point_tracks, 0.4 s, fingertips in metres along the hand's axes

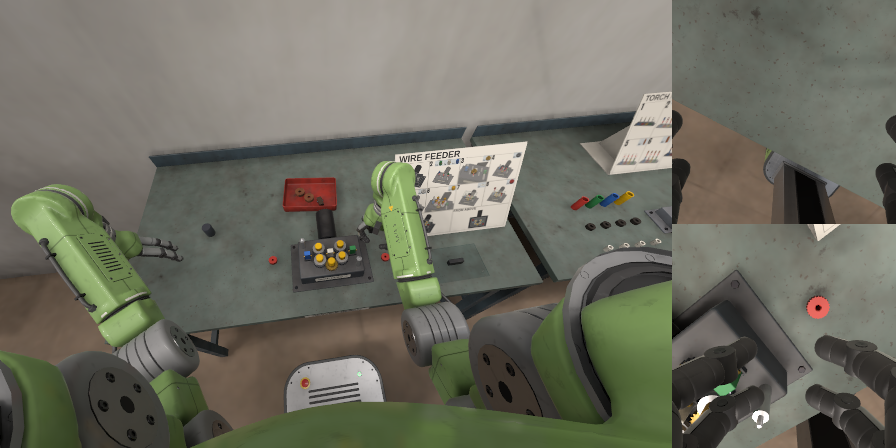R 120 41 781, -1 53 85, 90 38 -23, 36, tips 18 -25 146, 18 28 146, -18 22 146, -18 -22 145. L -473 112 660, 0 53 85, 80 -51 32, 126, tips 18 74 147, 18 -74 147, -18 -74 147, -18 74 147. Base. Head -8 58. Camera 825, 0 -53 -85
0: (382.4, 214.1, 0.679)
1: (367.0, 233.2, 0.787)
2: (384.8, 240.7, 0.774)
3 thumb: (0.018, -0.025, 0.146)
4 index: (0.018, 0.028, 0.146)
5 middle: (-0.018, 0.022, 0.146)
6 ring: (-0.018, -0.022, 0.145)
10: (110.6, 246.1, 0.558)
11: (174.3, 251.9, 0.683)
12: (114.1, 285.3, 0.637)
13 thumb: (0.018, 0.074, 0.147)
14 index: (0.018, -0.074, 0.147)
15 middle: (-0.018, -0.074, 0.147)
16 ring: (-0.018, 0.074, 0.147)
base: (0.000, 0.000, 0.000)
head: (-0.141, 1.012)

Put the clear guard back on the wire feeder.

0: (407.2, 213.4, 0.682)
1: (390.3, 230.7, 0.793)
2: (405.7, 241.7, 0.774)
3 thumb: (0.018, -0.025, 0.147)
4 index: (0.018, 0.026, 0.146)
5 middle: (-0.018, 0.026, 0.146)
6 ring: (-0.018, -0.026, 0.146)
10: (110.6, 246.2, 0.558)
11: (174.3, 252.0, 0.683)
12: (114.1, 285.4, 0.636)
head: (-0.143, 1.009)
